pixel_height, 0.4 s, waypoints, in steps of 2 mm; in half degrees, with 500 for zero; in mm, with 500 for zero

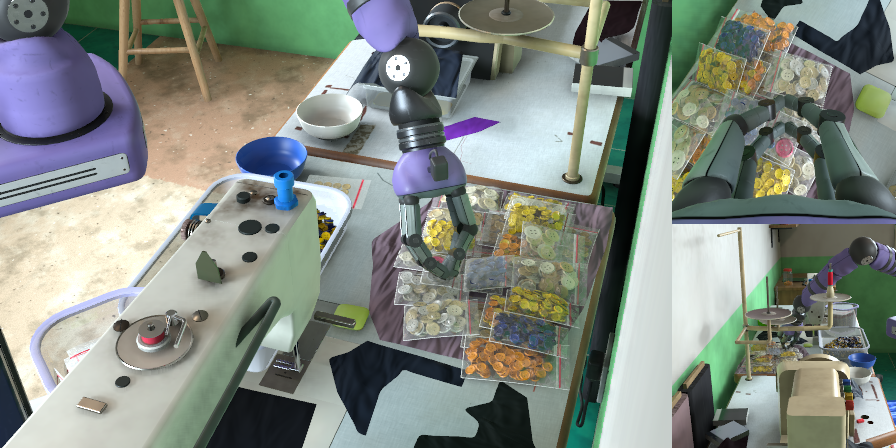R 104 729 866, 14 82 -55, -98 4 -19, 0, tips 18 -5 148, 18 6 148, -18 6 148, -18 -5 148. Camera 1532, -3 60 80, 100 5 0

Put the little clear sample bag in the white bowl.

R444260405t500495499i500502498m500502497r500498497
